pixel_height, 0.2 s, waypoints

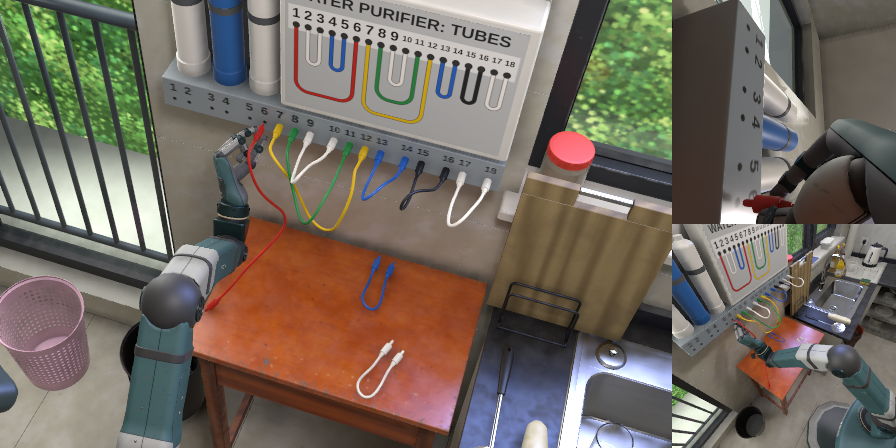R -105 1220 1208, 63 -42 65, -64 -75 14, 3, tips 16 33 125, 16 58 126, 7 45 63. Base. Camera 1649, 3 78 63, 100 -4 0

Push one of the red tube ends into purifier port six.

R256133430500501499497t500512497i502488496m500500500 B500500500
